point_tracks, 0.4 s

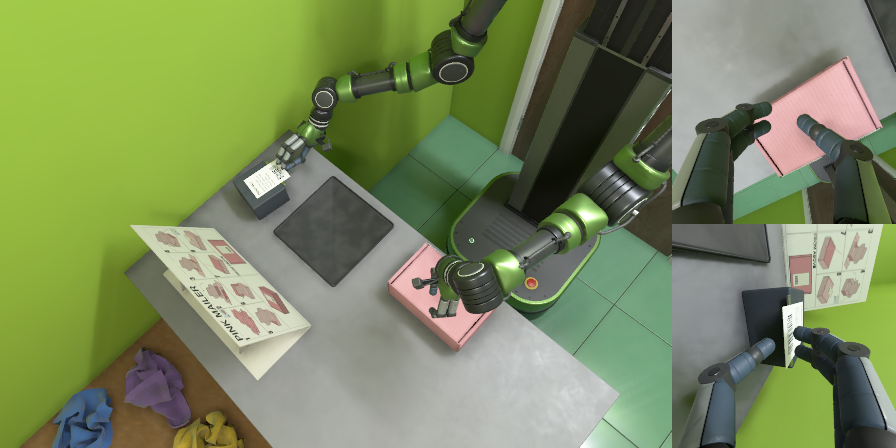R -146 -172 1470, -65 76 7, -34 -20 -92, 20, tips 0 -19 145, 12 19 146, -12 19 146. L 226 172 1148, -10 52 85, -12 -85 51, 27, tips 0 23 145, 12 -21 147, -12 -21 147. Base. Camera 1304, -12 -43 -90
0: (311.3, 131.5, 1.462)
1: (287.6, 165.7, 1.488)
2: (281.6, 161.4, 1.451)
3: (0.000, -0.019, 0.145)
4: (0.012, 0.019, 0.146)
5: (-0.012, 0.019, 0.146)
10: (450.8, 275.9, 1.046)
11: (432.7, 289.4, 1.160)
12: (437.3, 308.9, 1.136)
13: (0.000, 0.023, 0.145)
14: (0.012, -0.021, 0.147)
15: (-0.012, -0.021, 0.147)
base: (0.000, 0.000, 0.000)

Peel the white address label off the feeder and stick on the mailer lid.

0: (307.1, 135.0, 1.458)
1: (283.6, 169.4, 1.486)
2: (277.2, 164.9, 1.447)
3: (0.000, -0.021, 0.145)
4: (0.012, 0.019, 0.147)
5: (-0.012, 0.019, 0.147)
10: (450.8, 276.0, 1.046)
11: (432.7, 289.4, 1.160)
12: (437.3, 309.0, 1.136)
13: (0.000, 0.023, 0.146)
14: (0.012, -0.022, 0.147)
15: (-0.012, -0.022, 0.147)
